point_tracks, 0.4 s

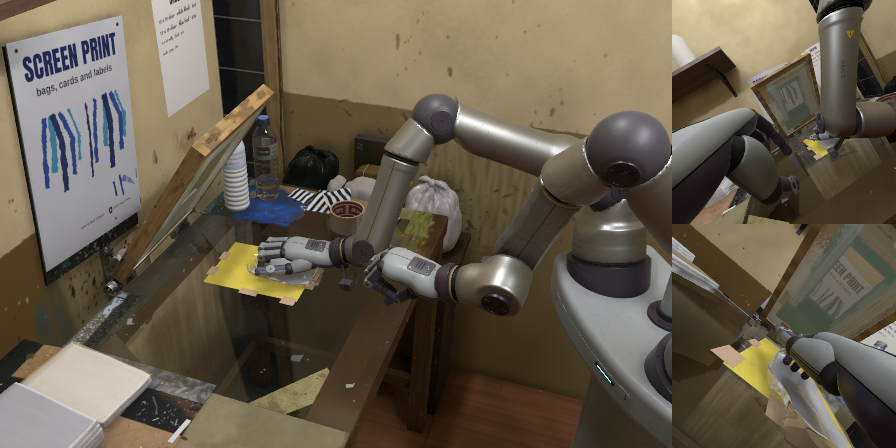R -126 124 1501, -52 61 59, -81 -56 -14, 0, tips 71 106 87, 27 98 126, 5 101 133, -16 96 127. L 78 116 1218, -44 50 74, 74 67 -1, 12, tips 16 -27 137, 25 -75 138, 5 -37 99, -11 -31 88. Camera 895, 0 -84 -54
0: (304.9, 247.4, 1.430)
1: (281.4, 282.3, 1.503)
2: (273.9, 277.2, 1.500)
3: (0.071, 0.106, 0.087)
4: (0.027, 0.098, 0.126)
5: (0.005, 0.101, 0.133)
6: (-0.016, 0.096, 0.127)
10: (414.5, 257.2, 1.128)
11: (385.4, 294.5, 1.217)
12: (372.0, 282.3, 1.218)
13: (0.016, -0.027, 0.137)
14: (0.025, -0.075, 0.138)
15: (0.005, -0.037, 0.099)
16: (-0.011, -0.031, 0.088)

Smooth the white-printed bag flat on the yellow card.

0: (288.5, 247.9, 1.435)
1: (267.0, 283.0, 1.509)
2: (259.4, 277.9, 1.507)
3: (0.070, 0.105, 0.088)
4: (0.027, 0.098, 0.125)
5: (0.005, 0.098, 0.134)
10: (414.4, 257.3, 1.128)
11: (385.3, 294.6, 1.218)
12: (371.8, 282.4, 1.218)
13: (0.017, -0.027, 0.137)
16: (-0.011, -0.031, 0.089)
